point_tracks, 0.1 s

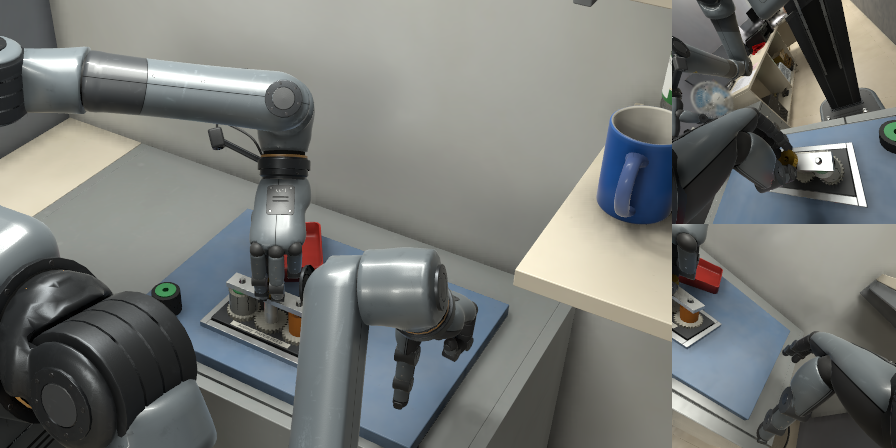R 101 158 1088, -1 81 59, 52 -50 70, 96, tips 17 -13 122, 29 106 123, 6 107 125, -13 40 67. L -84 74 1230, -1 80 60, 1 -60 80, 18, tips 16 -27 123, 25 -63 125, 6 -61 124, -13 -42 57. Camera 885, 1 -81 -59
0: (432.3, 280.7, 1.017)
1: (400.6, 394.9, 1.047)
2: (447.1, 333.3, 1.128)
3: (0.017, -0.013, 0.122)
4: (0.029, 0.106, 0.123)
5: (0.006, 0.107, 0.125)
6: (-0.013, 0.040, 0.067)
10: (266.6, 204.5, 1.159)
11: (270.5, 271.5, 1.246)
12: (268.5, 290.8, 1.215)
13: (0.016, -0.027, 0.123)
14: (0.025, -0.063, 0.125)
15: (0.006, -0.061, 0.124)
16: (-0.013, -0.042, 0.057)

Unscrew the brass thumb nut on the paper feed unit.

0: (431.9, 280.0, 1.017)
1: (400.4, 394.2, 1.047)
2: (446.9, 332.6, 1.128)
10: (265.6, 202.8, 1.160)
11: (264.8, 274.3, 1.240)
12: (272.8, 284.9, 1.223)
13: (0.022, -0.062, 0.109)
14: (0.023, -0.042, 0.117)
15: (0.006, -0.045, 0.116)
16: (-0.013, -0.042, 0.056)
